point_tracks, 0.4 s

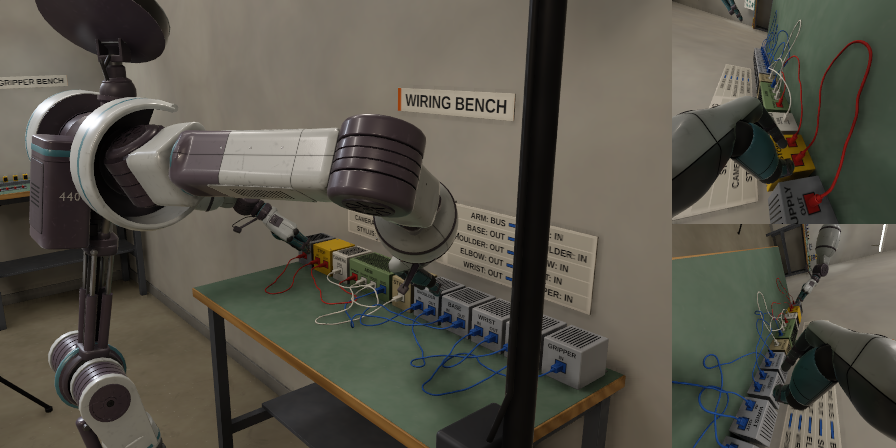R 214 147 1441, 57 56 60, -59 -22 77, 15, tips 21 33 153, 23 83 155, 9 54 92. L -115 83 2111, 55 57 61, -64 -18 75, 11, tips 21 -36 153, 23 -80 155, 9 -54 93. Base. Camera 739, -2 -96 -27
0: (400.6, 258.8, 1.369)
1: (431.8, 288.2, 1.427)
2: (421.3, 283.7, 1.454)
3: (0.021, 0.033, 0.153)
4: (0.023, 0.083, 0.155)
5: (0.009, 0.054, 0.092)
10: (280.2, 227.4, 2.038)
11: (298.7, 246.4, 2.122)
12: (304.1, 248.2, 2.099)
13: (0.021, -0.036, 0.153)
14: (0.023, -0.080, 0.155)
15: (0.009, -0.054, 0.093)
base: (0.000, 0.000, 0.000)

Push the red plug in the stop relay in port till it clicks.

0: (400.5, 259.1, 1.369)
1: (431.7, 288.5, 1.427)
2: (421.3, 284.0, 1.454)
3: (0.022, 0.034, 0.153)
5: (0.008, 0.055, 0.093)
10: (280.2, 230.3, 2.035)
11: (300.0, 248.9, 2.117)
12: (305.1, 250.8, 2.093)
14: (0.023, -0.080, 0.156)
